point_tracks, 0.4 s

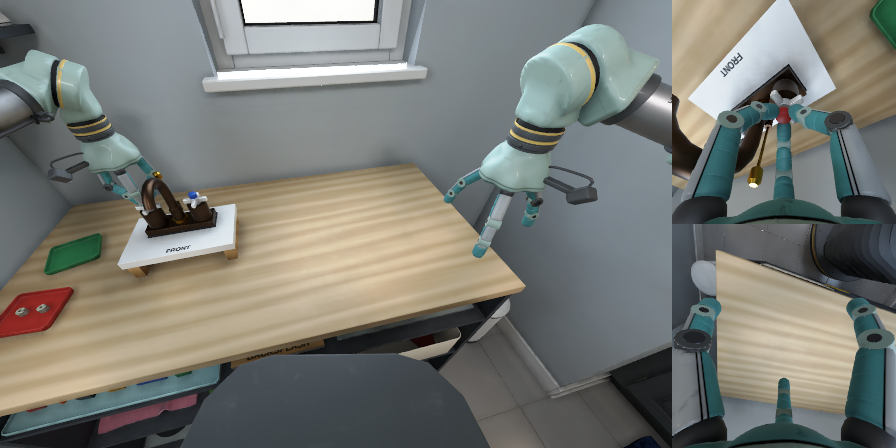R 277 -6 455, 0 73 69, -100 1 -1, 142, tips 0 -82 147, 71 41 147, -71 41 147. L -448 -60 567, 3 72 69, -99 11 -7, 13, tips 0 15 146, 14 -7 146, -12 -7 146. Base. Camera 511, 0 -72 -69
0: (516.9, 161.7, 0.372)
1: (527.0, 219.3, 0.455)
2: (440.5, 219.9, 0.454)
3: (0.000, -0.082, 0.147)
4: (0.071, 0.041, 0.147)
5: (-0.071, 0.041, 0.147)
10: (107.2, 149.1, 0.484)
11: (134.9, 197.8, 0.566)
12: (149.8, 196.3, 0.568)
13: (0.000, 0.015, 0.146)
14: (0.014, -0.007, 0.146)
15: (-0.012, -0.007, 0.146)
base: (0.000, 0.000, 0.000)

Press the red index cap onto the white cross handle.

10: (107.1, 148.7, 0.484)
11: (133.0, 197.6, 0.566)
12: (151.5, 195.9, 0.568)
13: (0.000, 0.018, 0.146)
14: (0.017, -0.009, 0.145)
15: (-0.015, -0.008, 0.146)
